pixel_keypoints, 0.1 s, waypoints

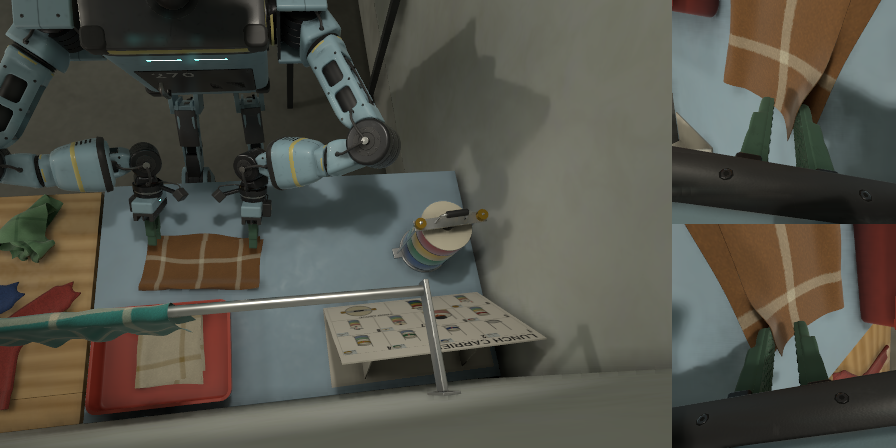R -465 36 1093, -8 90 43, 6 44 -90, 20. L -215 44 1116, -7 90 43, -7 -44 90, 20. Base. Camera 1106, 10 -36 -93

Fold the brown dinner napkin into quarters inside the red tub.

R313453494321510499316522499 L416458494418514499417525499 B500500500
